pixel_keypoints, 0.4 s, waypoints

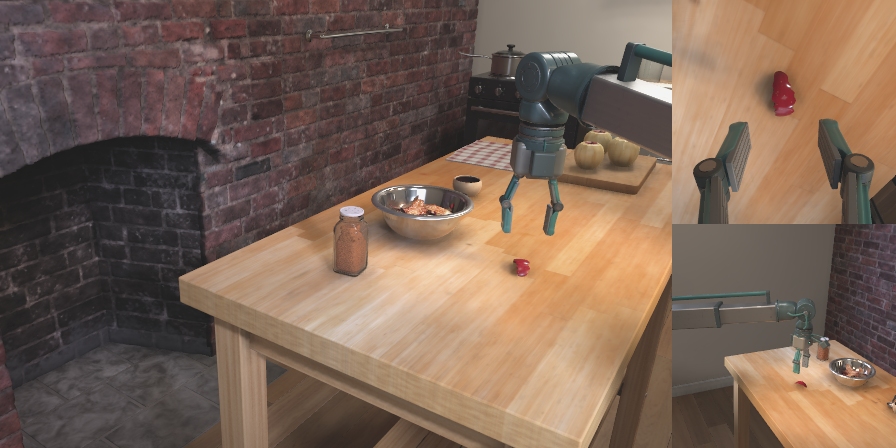R 301 0 964, -2 93 37, 99 6 -10, 53. Base. Camera 1340, 2 -93 -37

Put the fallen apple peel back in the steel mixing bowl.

R694445527661548527707553525
